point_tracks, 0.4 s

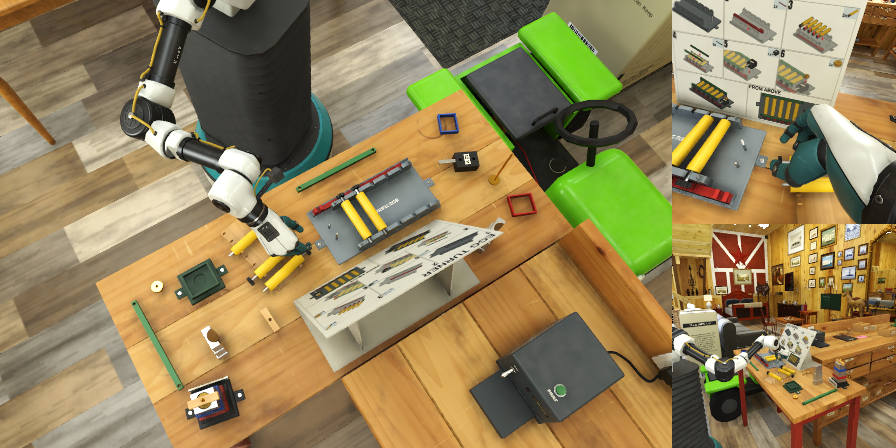R -77 31 1291, 44 9 89, 46 84 -31, 16, tips 15 25 124, 15 69 125, 7 44 75, -10 40 66, -21 39 60. Base. Camera 1315, 3 -36 -93
0: (274.6, 232.7, 1.184)
1: (298.9, 229.8, 1.296)
2: (305.6, 242.8, 1.285)
3: (0.015, 0.025, 0.124)
4: (0.015, 0.069, 0.125)
5: (0.007, 0.044, 0.075)
6: (-0.010, 0.040, 0.066)
7: (-0.021, 0.039, 0.060)
base: (0.000, 0.000, 0.000)

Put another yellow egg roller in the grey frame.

0: (248.0, 257.0, 1.188)
1: (270.5, 246.1, 1.303)
2: (280.2, 257.1, 1.294)
4: (0.015, 0.068, 0.125)
base: (0.000, 0.000, 0.001)
